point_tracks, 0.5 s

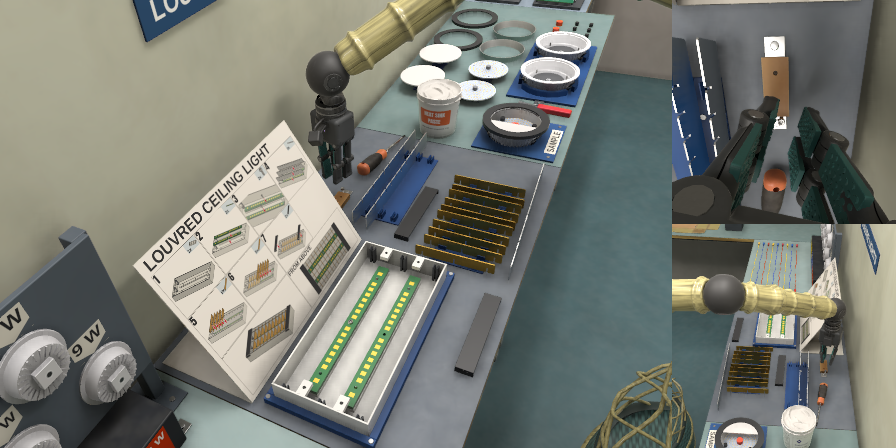R 2 -121 1247, 8 75 66, -70 -43 57, 22. Camera 812, -8 -75 -66
0: (331.4, 122.0, 1.168)
1: (342.4, 172.2, 1.235)
2: (329.2, 165.2, 1.259)

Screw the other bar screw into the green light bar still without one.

0: (332.7, 138.3, 1.196)
1: (343.3, 186.5, 1.263)
2: (330.3, 179.5, 1.286)
